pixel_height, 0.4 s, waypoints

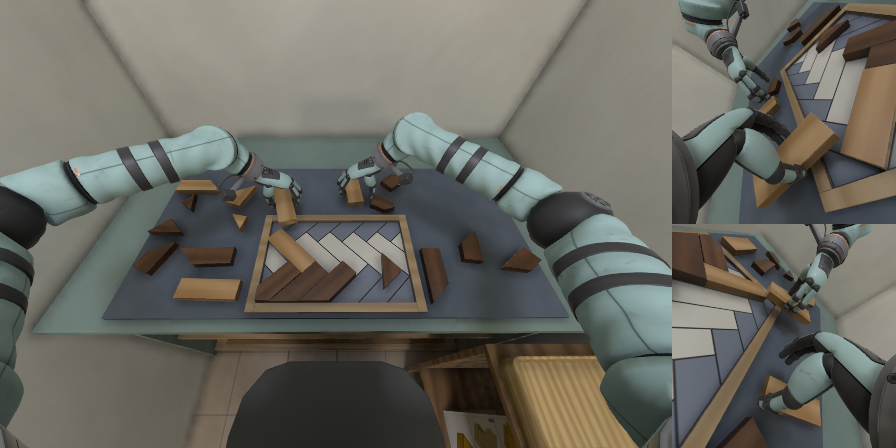R 56 436 416, 0 100 -1, -99 0 16, 57, tips 13 4 105, 20 74 105, 5 74 106. L -132 436 385, -1 100 2, -96 -1 -27, 39, tips 13 -12 105, 20 -64 105, 5 -63 106. Base. Head 0 45. Camera 512, 0 81 59, 100 0 0

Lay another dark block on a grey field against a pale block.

R384176070501558499501t500500500i500500500m500500500 L308229072500459499485t501477495i499512498m500513496 B500500500
